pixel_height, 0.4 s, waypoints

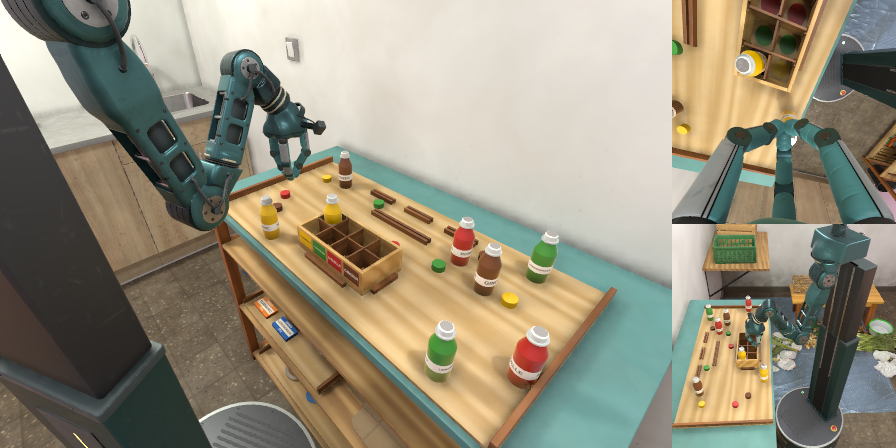R -119 363 743, 0 100 0, -89 0 -46, 0, tips 0 -8 153, 7 4 154, -7 4 154. Base. Camera 577, -2 57 82, 100 4 0

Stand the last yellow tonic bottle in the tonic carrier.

R279176196500492500530t500481499i516509499m484509499 B500500500
